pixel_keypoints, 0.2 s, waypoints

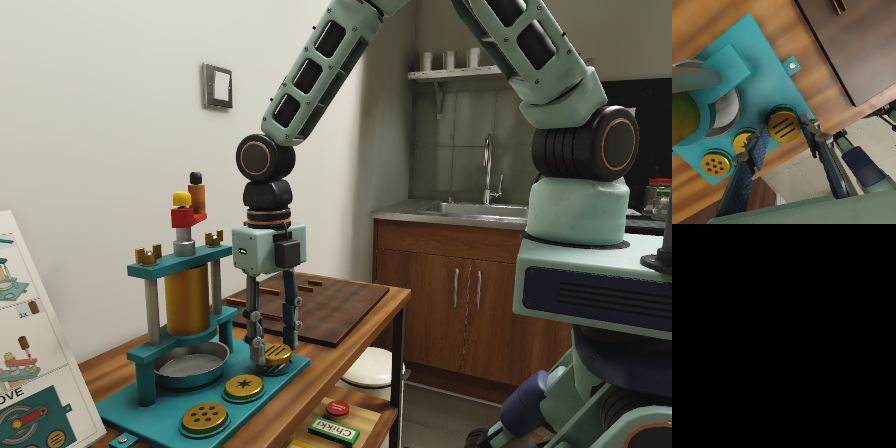R -95 182 626, 1 99 17, 69 -13 71, 50. Base. Camera 339, 1 -99 -17

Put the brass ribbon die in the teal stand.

R435565500422687506453667495 B500500500
